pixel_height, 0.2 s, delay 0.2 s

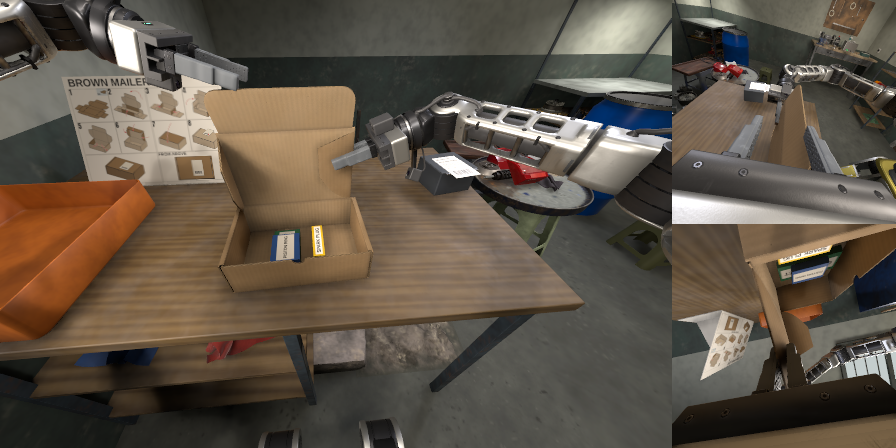R 4 199 405, -93 35 -11, 12 1 -99, 9. L -151 59 397, 94 33 10, 10 -1 -99, 58. Base. Head -5 42. Camera 375, 0 67 74, 100 0 0

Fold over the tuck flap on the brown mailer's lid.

R337159177499501500495 L235099288489500500515 B500500500 E500500
